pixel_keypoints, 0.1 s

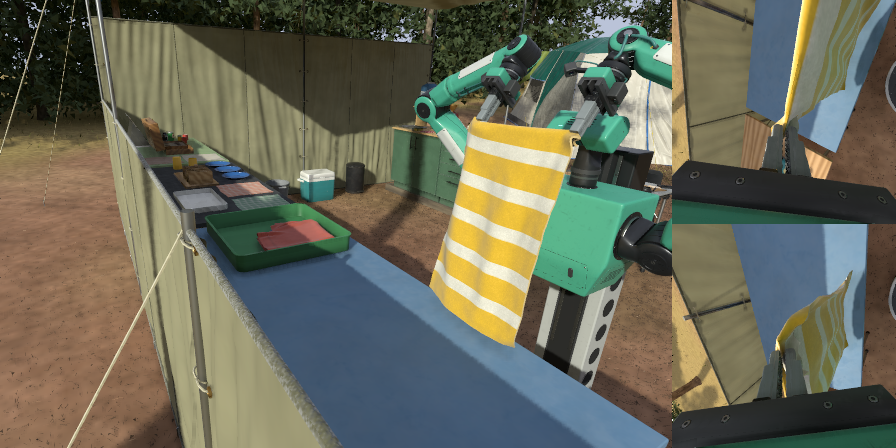R 396 -286 1102, -53 85 -2, 67 44 60, 6. L 526 -206 889, -53 85 -1, 68 43 60, 5. Base. Camera 670, 3 -94 -34

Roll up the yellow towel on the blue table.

R673300518648350518653360522 L771307524746381527741369523 B500500500
